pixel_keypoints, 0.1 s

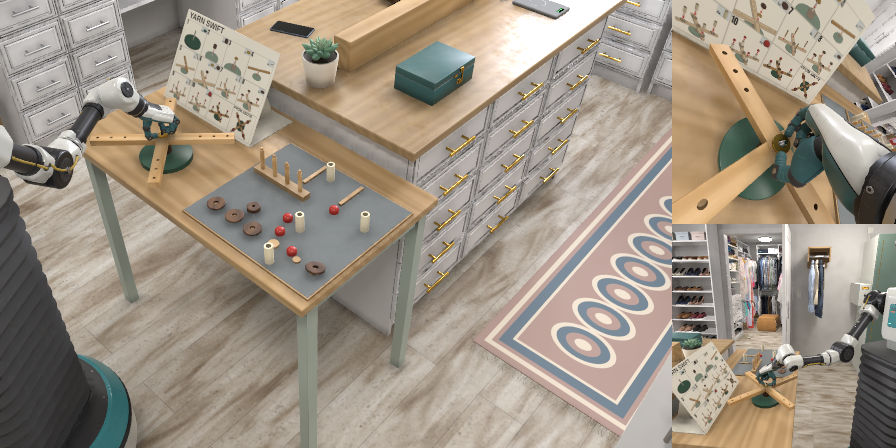R -509 -257 2021, -1 73 69, 83 -37 41, 15, tips 17 26 106, 17 67 108, 6 44 67, -10 41 60, -21 41 54. Base. Camera 2088, 2 -73 -69

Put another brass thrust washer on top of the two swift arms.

R321320502324373502332369501t500501499i500497499m500500500r499501499l500500500 B500500500
